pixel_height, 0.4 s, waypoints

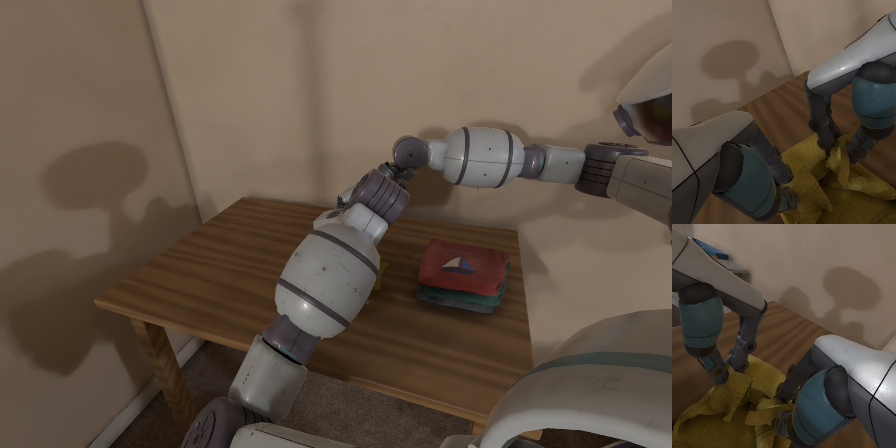R 22 462 785, -12 98 -18, -99 -9 14, 3, tips 21 44 153, 32 67 155, 5 69 154. L -18 461 692, 2 98 21, 83 10 -55, 1, tips 22 -43 155, 31 -64 155, 6 -65 154. Base. Camera 551, -3 48 88, 100 5 0

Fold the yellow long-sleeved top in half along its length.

R354236085500500500497t503525491i497483493m501492496 L339256086500500500499t501481494i498513496m500504498 B500500500
